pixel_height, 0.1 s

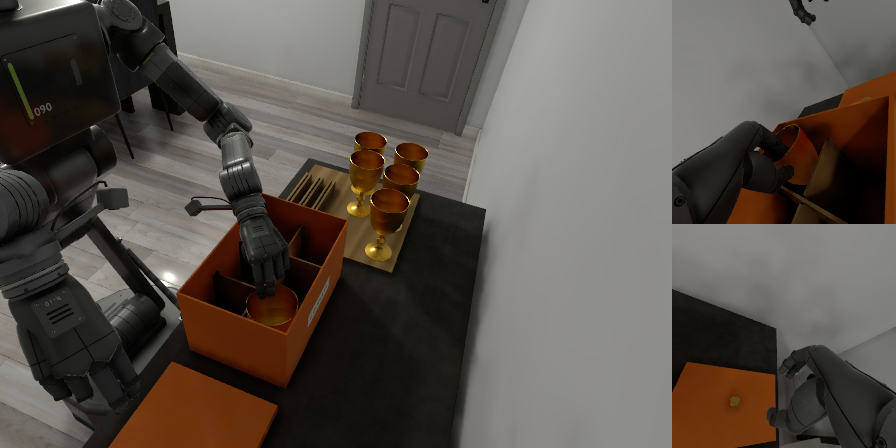R -219 492 253, 0 100 0, 71 0 -71, 52, tips 15 14 124, 24 80 125, 6 80 125, -10 40 66, -22 39 60. L -75 658 523, 21 89 -40, -36 45 82, 0, tips 16 -40 124, 23 -53 125, 7 -52 126, -10 -40 63, -21 -38 55. Base. Camera 826, 6 67 74, 100 -9 0

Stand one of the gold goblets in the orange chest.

R109373334500500500501t500500500i500499500m500500500r500501500l501500500 L264289168500500500517t497514499i500492501m502492500r500500500l500500500 B500500500
